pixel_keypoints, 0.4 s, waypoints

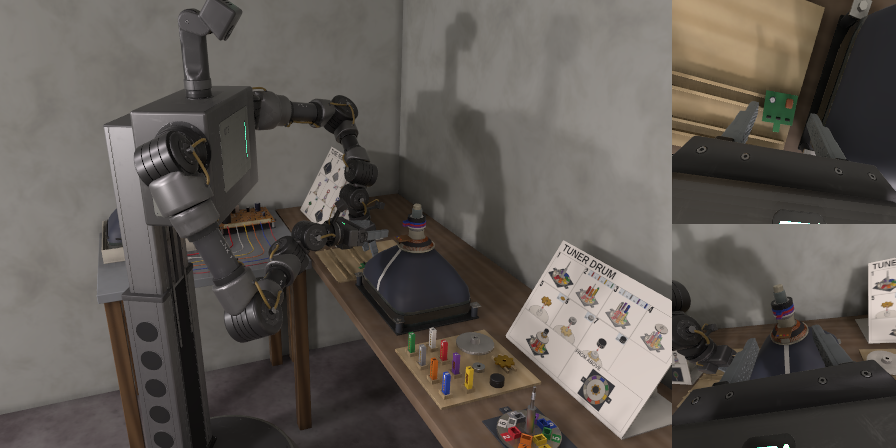R 106 13 1639, 83 -8 55, 54 30 -78, 75. L 114 91 1961, 28 85 45, 37 34 -86, 69. Base. Camera 1650, -1 -93 -37

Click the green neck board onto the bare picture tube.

R501511500 L523514510538566511527551510 B500500500
